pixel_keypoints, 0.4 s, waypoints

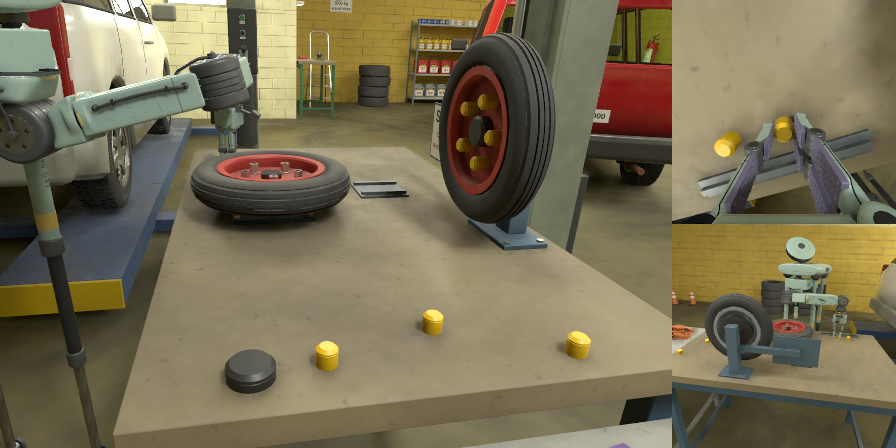R -290 -176 1361, -4 93 36, -15 35 -92, 24. Base. Camera 357, 3 -93 -35

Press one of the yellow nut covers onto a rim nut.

R392331496397394493392399500 B500500500
